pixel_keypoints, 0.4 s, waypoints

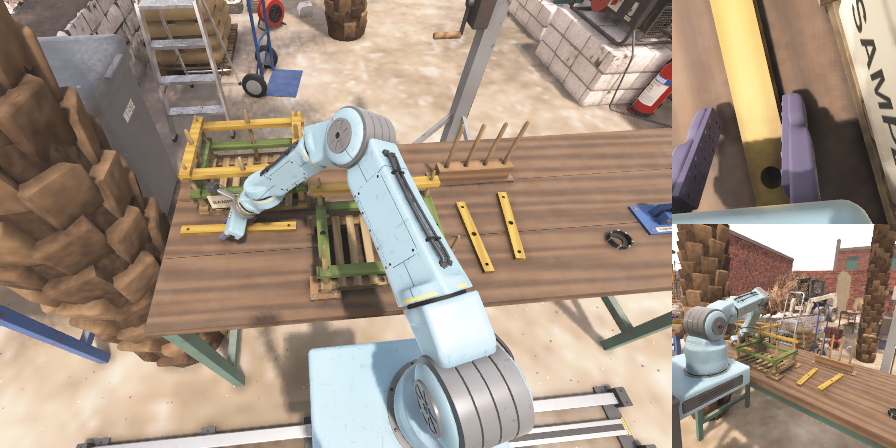R -306 -6 909, -68 41 60, 2 -81 58, 42. Base. Head -6 54. Camera 756, 0 -58 -81

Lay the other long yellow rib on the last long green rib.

R413469500390505508393489492 B500500500
